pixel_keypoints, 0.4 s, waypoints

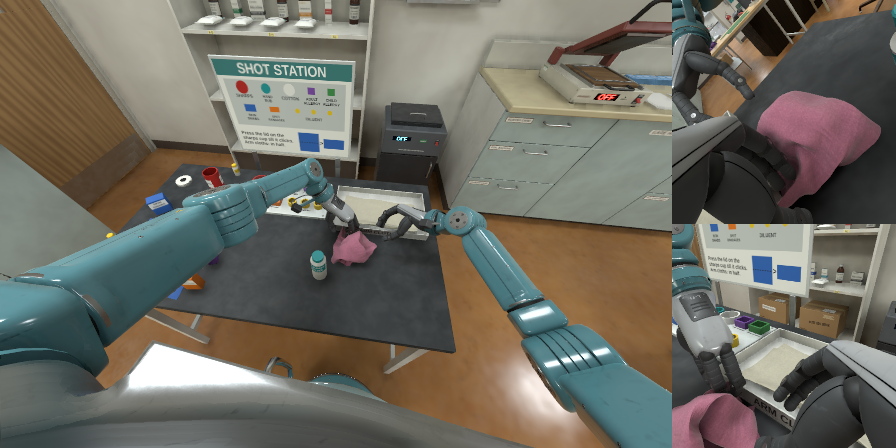R 142 19 668, -64 54 55, -13 -77 62, 37, tips 15 20 124, 21 72 125, 5 73 125. L 16 22 726, 0 63 78, -95 -23 18, 31, tips 15 -24 125, 21 -70 125, 4 -69 125. Base. Camera 609, 0 -63 -78

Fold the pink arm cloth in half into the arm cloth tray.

R580473500549518504544499496t501500500i500500500m500499500 L505475512497509509509514512t500500500i500500500m500500500 B500500500
